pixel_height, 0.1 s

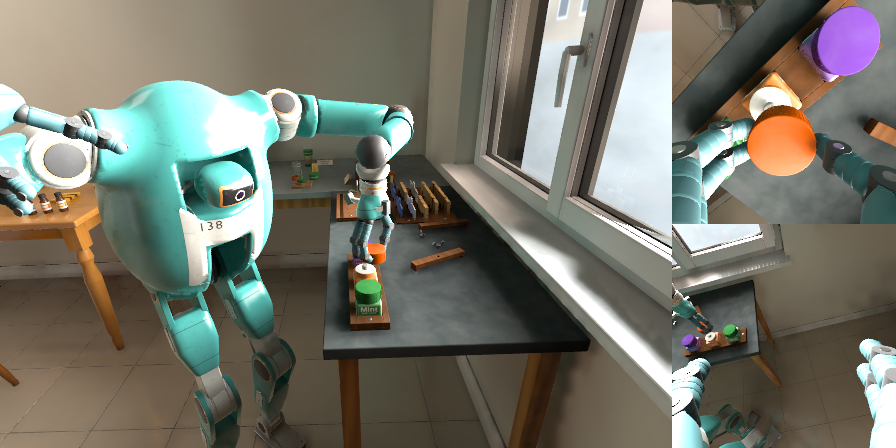R -313 96 407, 77 64 -3, -15 13 -98, 126, tips 0 -75 146, 12 74 147, -12 74 147. L 70 411 745, 1 100 -1, 71 0 70, 47, tips 0 31 145, 12 -32 146, -12 -33 146. Base. Camera 523, -2 41 91, 100 5 0

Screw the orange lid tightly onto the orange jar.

L365254099501497500485t500475492i500522494m500522494 B500500500
